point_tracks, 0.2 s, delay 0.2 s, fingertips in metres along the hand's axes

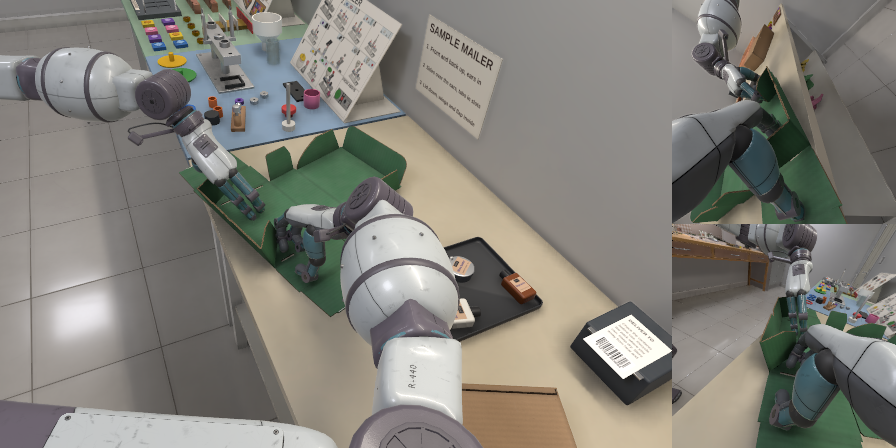R -86 74 917, -34 76 56, -54 -64 54, 26, tips 24 26 133, 25 91 135, 8 54 93. L -227 -64 1045, 22 54 81, -68 -51 52, 119, tips 18 14 150, 30 -132 153, 5 -130 155. Base. Camera 690, 6 -73 -68
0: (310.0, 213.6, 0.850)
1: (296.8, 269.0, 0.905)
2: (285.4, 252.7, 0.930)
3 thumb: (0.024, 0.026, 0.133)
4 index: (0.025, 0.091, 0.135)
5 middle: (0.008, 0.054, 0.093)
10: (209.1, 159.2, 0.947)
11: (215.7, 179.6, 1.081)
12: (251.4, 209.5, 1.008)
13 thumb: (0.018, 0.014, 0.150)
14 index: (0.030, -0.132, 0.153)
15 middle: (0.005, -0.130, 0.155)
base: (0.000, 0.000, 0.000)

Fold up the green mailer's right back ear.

0: (320.5, 221.5, 0.832)
1: (316.0, 275.0, 0.898)
2: (303.8, 258.5, 0.923)
4 index: (0.025, 0.090, 0.135)
5 middle: (0.008, 0.055, 0.093)
10: (210.7, 165.2, 0.960)
11: (218.5, 186.9, 1.091)
12: (251.1, 214.4, 1.020)
13 thumb: (0.026, 0.008, 0.152)
14 index: (0.035, -0.137, 0.150)
